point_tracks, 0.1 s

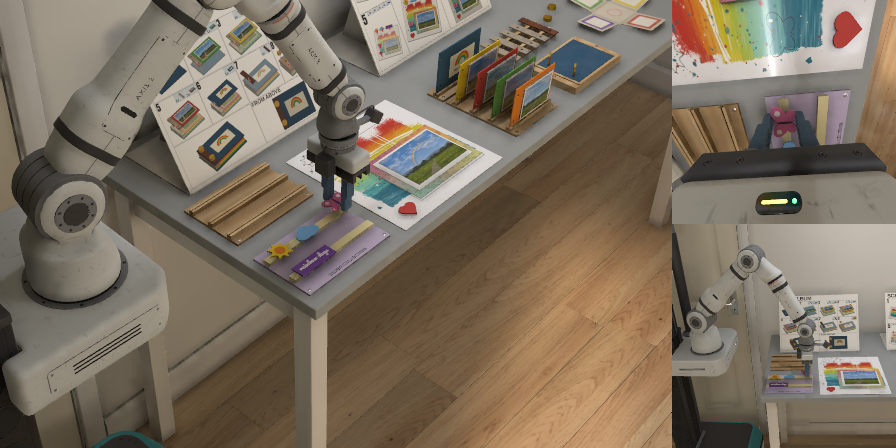R 3 -47 1989, -1 77 64, 74 43 -51, 32. Base. Camera 1286, 1 -77 -64
0: (337.4, 143.8, 1.912)
1: (325.8, 191.4, 2.002)
2: (347.1, 203.5, 1.975)
base: (0.000, 0.000, 0.000)

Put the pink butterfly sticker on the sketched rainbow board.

0: (355.1, 129.4, 1.931)
1: (344.8, 178.4, 2.018)
2: (362.0, 187.9, 1.997)
